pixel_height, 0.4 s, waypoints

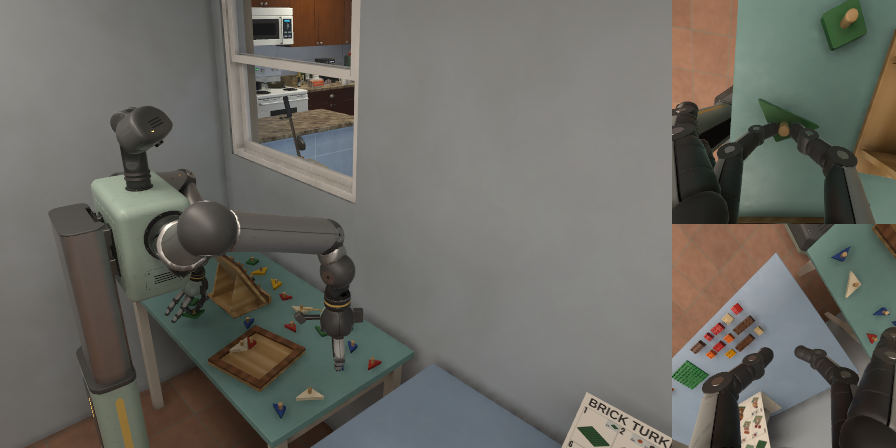R 8 746 908, 0 100 -1, -11 1 99, 24, tips 0 -21 145, 23 103 129, 0 20 147, -23 103 129. L -522 1027 1524, -19 98 8, 69 8 72, 10, tips 0 15 145, 23 -95 135, 0 -13 147, -23 -95 136. Base. Camera 1091, 0 41 91, 100 -1 0

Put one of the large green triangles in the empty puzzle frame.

R337358344500500500501t500500500i500500500m500500500r500500500 L208310090500483501490t500498499i500500500m500504499r500497497 B500500500
